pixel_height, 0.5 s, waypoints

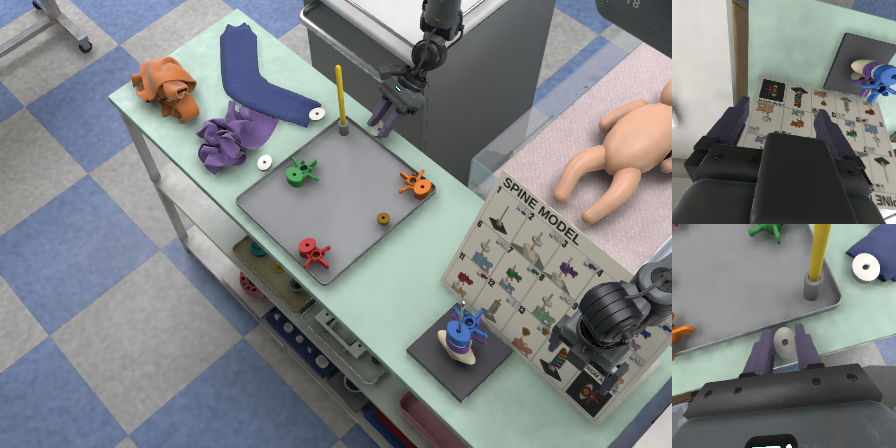R 1 1485 1162, -57 71 -41, -58 0 81, 32. L 323 1268 478, 0 100 0, -68 0 73, 94. Base. Camera 1504, -6 85 52, 100 7 0

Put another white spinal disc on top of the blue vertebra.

R378122041501499500489 L580363236 B500500500
